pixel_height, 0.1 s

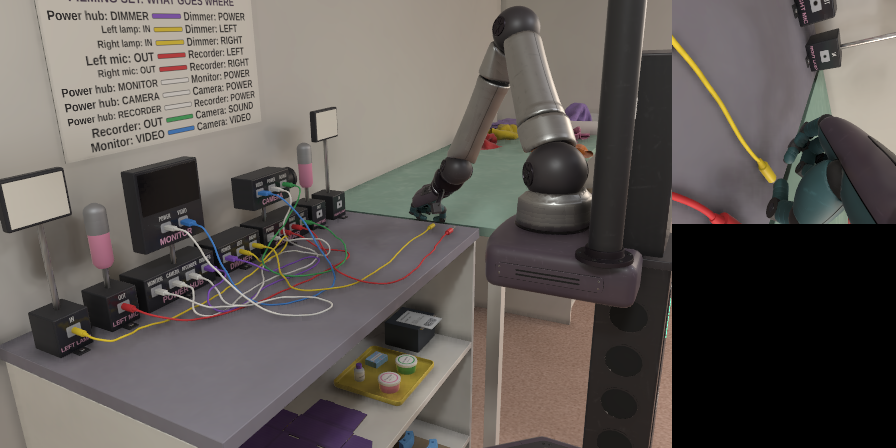R 245 496 1574, 31 82 48, -84 0 54, 9, tips 18 30 107, 18 64 108, 6 44 74, -10 40 66, -21 39 60. Base. Camera 519, -1 30 95, 100 5 0

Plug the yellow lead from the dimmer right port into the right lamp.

R430221023500500500501t500500500i499499500m500500499r500500500l500500500 B500495500
